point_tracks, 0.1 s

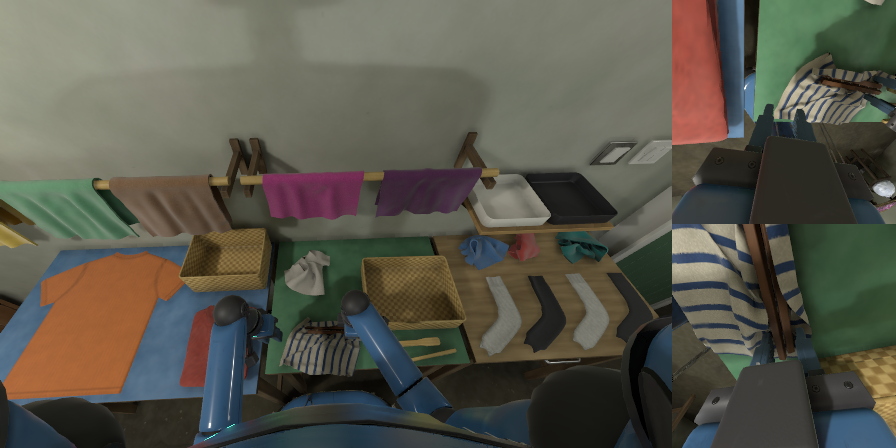R 51 349 853, 0 62 79, 1 -79 62, 33. L -187 335 765, 24 60 77, 97 -19 -16, 30. Base. Head -3 52. Camera 1684, 0 -62 -78
0: (352.3, 316.4, 0.759)
1: (350.5, 336.9, 0.837)
2: (350.1, 320.3, 0.869)
10: (252.1, 324.1, 0.673)
11: (279.8, 335.0, 0.761)
12: (264.1, 337.0, 0.769)
base: (0.000, 0.000, 0.000)
head: (-0.053, 0.900)

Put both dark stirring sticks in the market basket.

0: (352.3, 316.3, 0.759)
1: (350.5, 336.0, 0.838)
2: (350.1, 321.0, 0.868)
